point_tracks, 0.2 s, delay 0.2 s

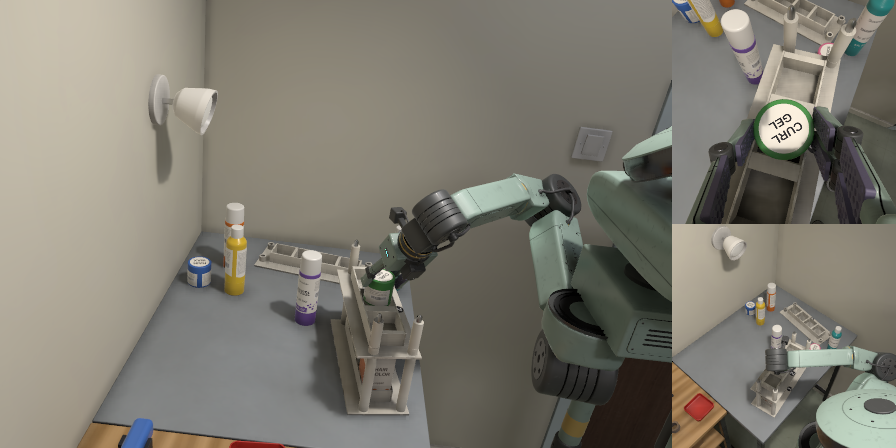R 92 105 1163, -31 47 83, 92 -6 38, 56. Base. Camera 800, 11 -90 -43
0: (406.8, 249.9, 1.063)
1: (364.3, 278.5, 1.148)
2: (398.9, 274.6, 1.177)
base: (0.000, 0.000, 0.000)

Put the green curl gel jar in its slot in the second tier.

0: (404.7, 260.0, 1.073)
1: (363.1, 287.6, 1.157)
2: (396.4, 283.7, 1.186)
